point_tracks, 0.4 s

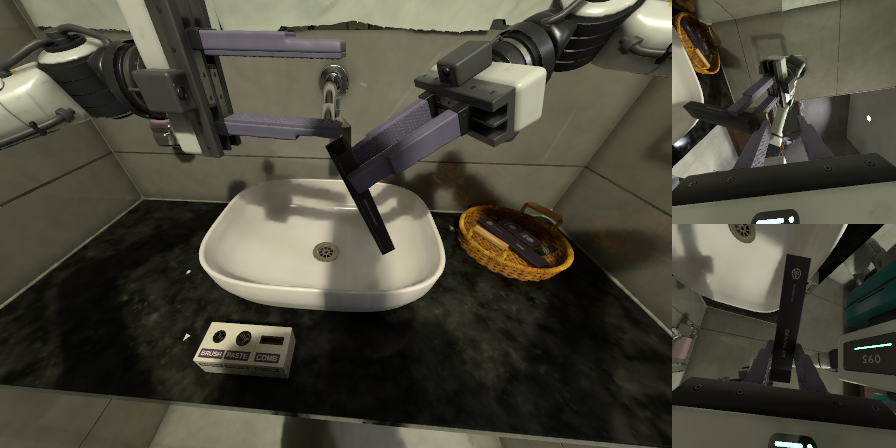R 22 -64 263, -84 52 16, 24 62 -74, 37. L -6 -118 202, 98 14 -16, 1 -77 -64, 50. Base. Head -4 40. Camera 1184, 0 -77 -64
0: (448.7, 107.2, 0.243)
1: (347.3, 158.6, 0.284)
2: (362.2, 180.2, 0.241)
10: (210.2, 85.4, 0.221)
11: (328.4, 42.0, 0.180)
12: (328.9, 131.8, 0.225)
base: (0.000, 0.000, 0.000)
head: (-0.069, 0.699)

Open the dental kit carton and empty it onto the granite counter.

0: (448.4, 106.8, 0.243)
1: (347.4, 158.9, 0.283)
2: (361.7, 179.7, 0.242)
10: (178.6, 78.4, 0.212)
11: (294.9, 30.8, 0.171)
12: (302.6, 126.4, 0.216)
head: (-0.066, 0.699)
